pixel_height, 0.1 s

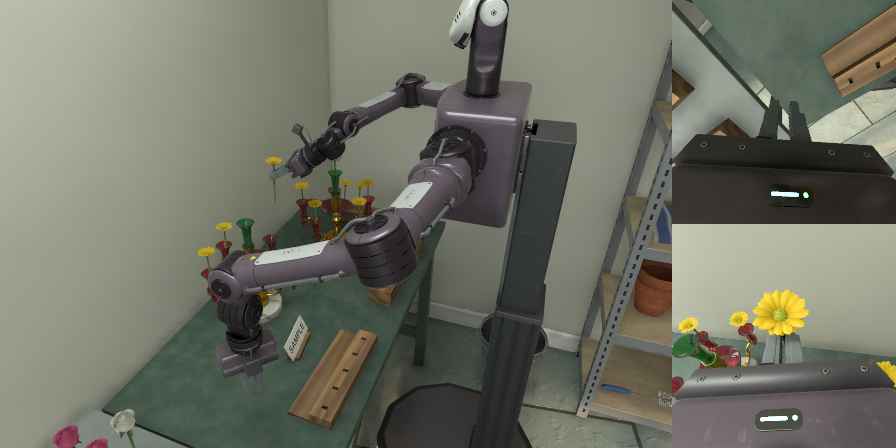R -205 616 1349, -85 50 17, 19 0 98, 4. L -193 793 693, 0 100 0, 90 0 44, 12. Base. Camera 984, -1 51 86, 100 3 0

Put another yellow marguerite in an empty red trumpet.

R270188340500504500503 L252385191 B500500500
